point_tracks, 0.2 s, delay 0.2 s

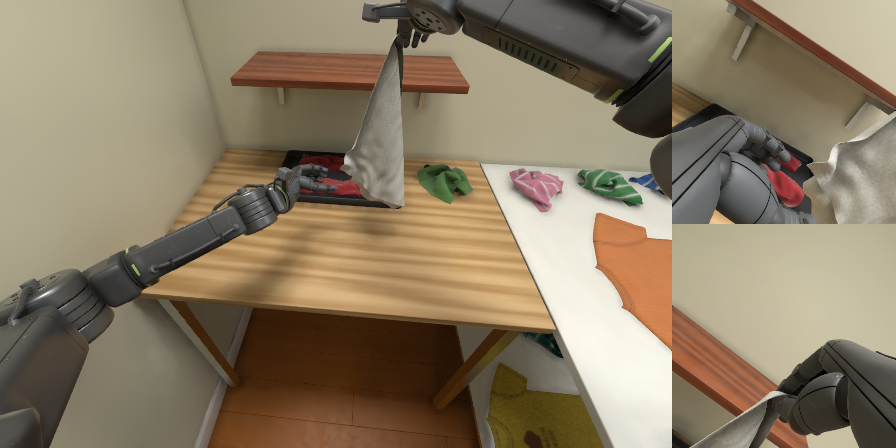R 112 -311 492, -2 20 98, 9 -98 20, 0, tips 15 45 100, 15 52 107, 4 40 102, -11 41 102, -24 43 92. L -20 -99 645, 90 -2 44, 34 66 -67, 50, tips 13 -8 105, 18 -71 105, 3 -71 105, -11 -71 102, -23 -73 92. Base. Head 6 45. Camera 1452, 0 -71 -70
0: (422.7, -33.5, 0.375)
1: (400.3, 46.6, 0.490)
2: (400.8, 36.8, 0.494)
3: (0.015, 0.045, 0.100)
4: (0.015, 0.052, 0.107)
5: (0.004, 0.040, 0.102)
6: (-0.011, 0.041, 0.102)
7: (-0.024, 0.043, 0.092)
10: (273.4, 176.0, 0.593)
11: (331.5, 187.7, 0.622)
12: (321.5, 170.5, 0.669)
13: (0.013, -0.008, 0.105)
14: (0.018, -0.071, 0.105)
15: (0.003, -0.071, 0.105)
16: (-0.011, -0.071, 0.102)
17: (-0.023, -0.073, 0.092)
base: (0.000, 0.000, 0.000)
head: (0.098, 0.779)

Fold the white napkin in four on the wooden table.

0: (422.6, -33.5, 0.375)
1: (400.2, 46.6, 0.491)
2: (400.7, 36.8, 0.495)
3: (0.016, 0.060, 0.091)
4: (0.016, 0.029, 0.098)
5: (0.004, 0.040, 0.101)
7: (-0.023, 0.043, 0.092)
10: (273.5, 148.5, 0.614)
11: (326.9, 172.5, 0.634)
12: (323.4, 155.8, 0.684)
17: (-0.023, -0.072, 0.092)
head: (0.097, 0.781)
